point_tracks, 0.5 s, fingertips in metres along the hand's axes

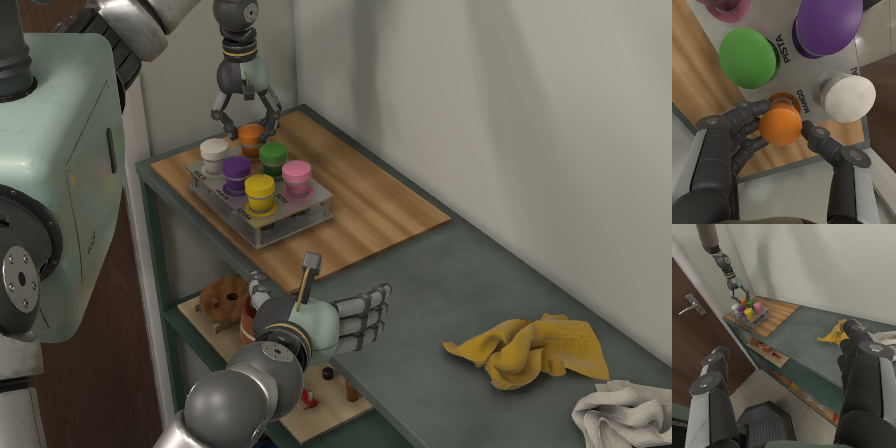R -21 82 1274, 21 -30 93, 96 23 -14, 126, tips 0 -75 145, 23 74 147, 0 74 147, -23 74 147. L -156 -168 1982, 5 83 55, -99 11 -7, 43, tips 0 27 144, 23 -23 146, 0 -33 147, -23 -24 145. Base. Camera 1122, -2 -81 -58
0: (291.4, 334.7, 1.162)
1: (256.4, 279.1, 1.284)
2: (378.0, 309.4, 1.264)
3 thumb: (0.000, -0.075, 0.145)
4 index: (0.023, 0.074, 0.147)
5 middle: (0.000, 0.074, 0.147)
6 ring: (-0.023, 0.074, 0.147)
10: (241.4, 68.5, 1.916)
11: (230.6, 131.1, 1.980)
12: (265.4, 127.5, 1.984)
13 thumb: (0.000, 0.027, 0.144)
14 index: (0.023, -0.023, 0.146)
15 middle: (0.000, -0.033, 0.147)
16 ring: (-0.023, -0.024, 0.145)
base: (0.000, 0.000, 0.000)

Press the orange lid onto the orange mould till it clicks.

0: (291.1, 335.6, 1.161)
1: (256.1, 279.8, 1.283)
2: (377.9, 310.1, 1.262)
10: (241.4, 75.1, 1.922)
11: (234.9, 136.9, 1.987)
12: (260.9, 134.3, 1.990)
13 thumb: (0.000, 0.000, 0.132)
14 index: (0.023, -0.011, 0.142)
15 middle: (0.000, -0.007, 0.140)
16 ring: (-0.023, -0.012, 0.142)
